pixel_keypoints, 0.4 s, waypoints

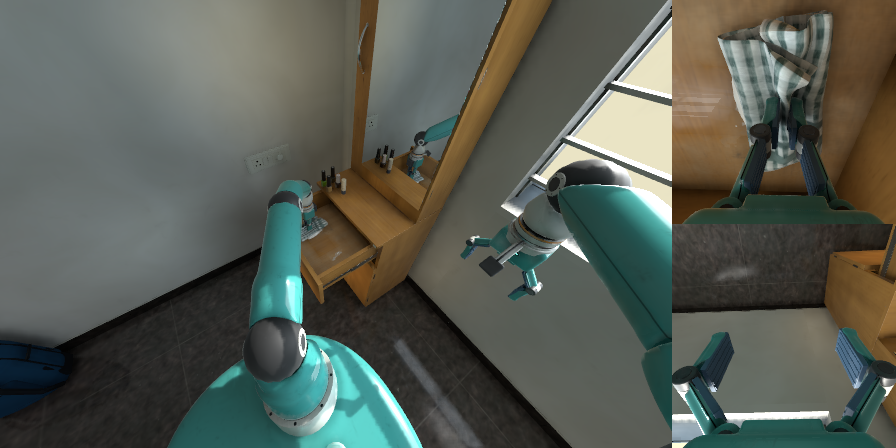R 313 104 462, 0 64 77, -55 -64 53, 96. L -131 11 1063, 0 64 77, -56 -64 53, 8. Camera 1460, 0 -64 -77

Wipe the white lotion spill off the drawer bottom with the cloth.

R688523500 L469476500471501497472504504
